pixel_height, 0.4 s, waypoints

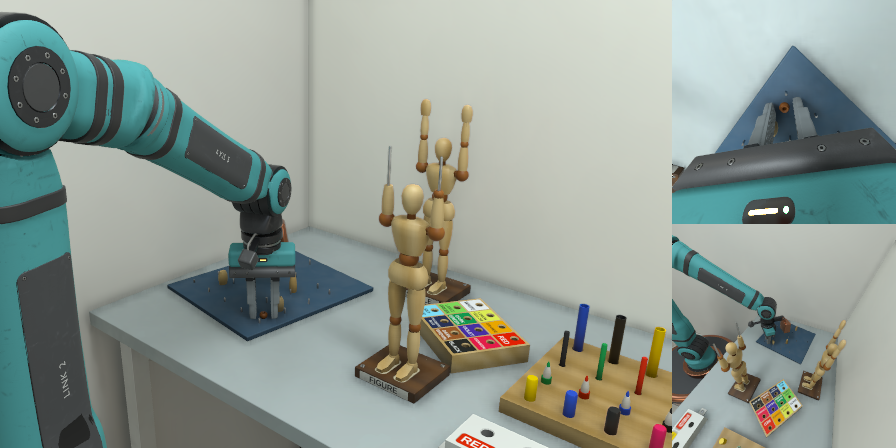R -118 553 1060, 0 100 0, -100 0 -7, 26. Camera 577, 1 34 94, 100 -2 0

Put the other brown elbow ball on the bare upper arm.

R263310023500500500474
